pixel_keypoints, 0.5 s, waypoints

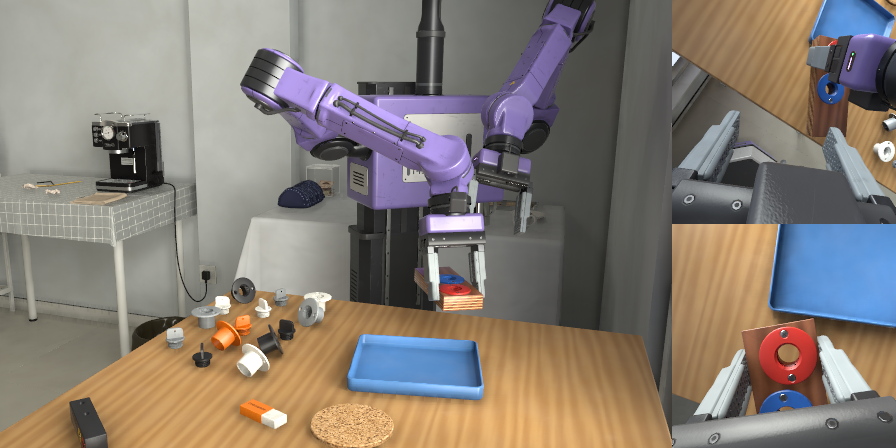R 191 108 1035, 5 99 -13, -99 3 -16, 64. L 277 -4 1142, -18 95 -27, -97 -21 -10, 86. Camera 406, 0 -98 -21

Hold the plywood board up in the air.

R620482480640597466592593495 L645412489606503506668512471
